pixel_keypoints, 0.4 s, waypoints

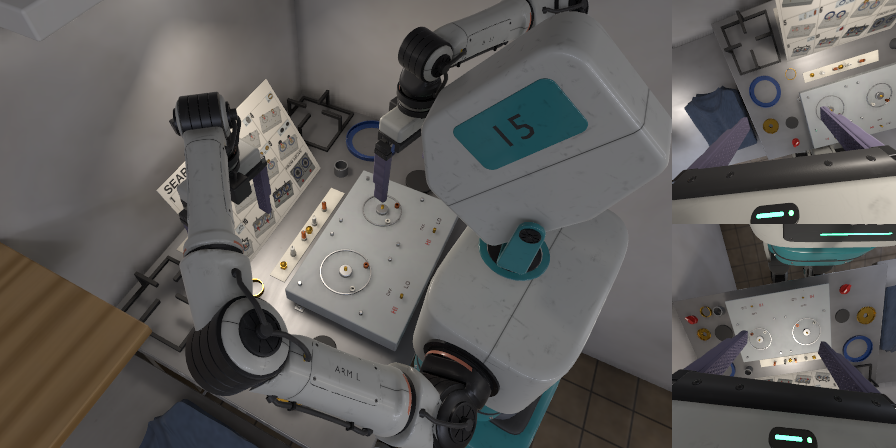R 132 -94 894, 1 58 81, -72 57 -40, 128. L -171 13 826, 1 58 81, 60 -65 46, 128. Base. Camera 1032, -1 -58 -81

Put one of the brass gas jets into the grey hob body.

R543380591554433558524453605 L388443500 B500500500
